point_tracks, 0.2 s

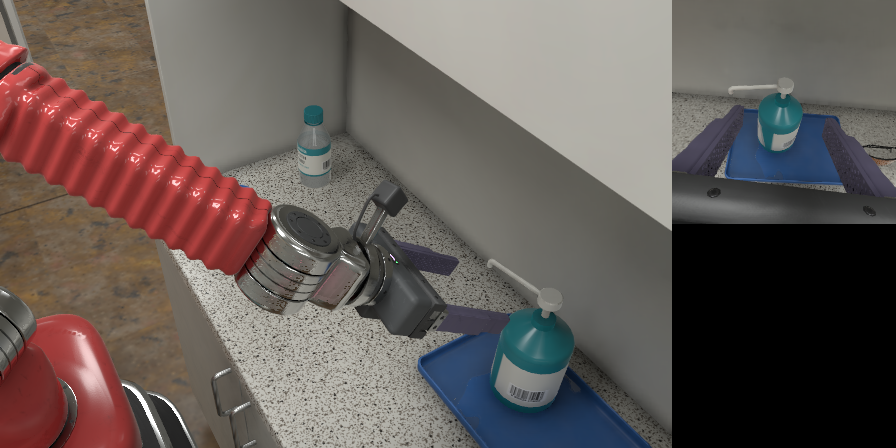R 158 81 774, 74 18 65, 44 60 -67, 90. Camera 857, 0 -75 -66
0: (400.2, 279.3, 0.696)
1: (443.3, 262.1, 0.811)
2: (497.5, 324.6, 0.737)

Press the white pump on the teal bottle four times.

done
